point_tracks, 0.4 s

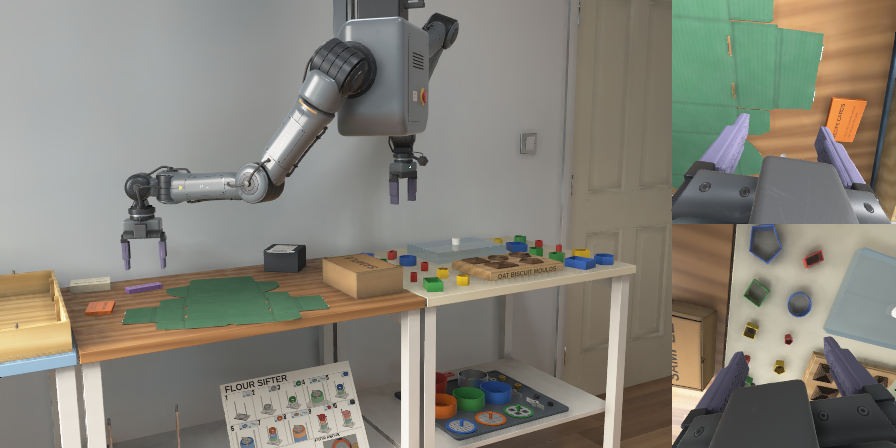R 225 -84 2236, 2 99 17, 62 -14 77, 94. L -510 107 1789, 2 99 16, -99 3 -10, 83. Base. Camera 515, -2 -99 -16
0: (402.3, 162.0, 2.216)
1: (392.8, 199.9, 2.192)
2: (411.4, 196.1, 2.280)
10: (141.5, 218.8, 1.770)
11: (124.8, 263.8, 1.784)
12: (164.0, 262.3, 1.794)
base: (0.000, 0.000, 0.000)

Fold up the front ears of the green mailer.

0: (401.9, 162.0, 2.216)
1: (392.3, 199.8, 2.192)
2: (411.0, 196.1, 2.280)
10: (141.0, 218.5, 1.770)
11: (124.2, 263.6, 1.784)
12: (163.4, 262.1, 1.794)
base: (-0.050, 0.016, -0.039)
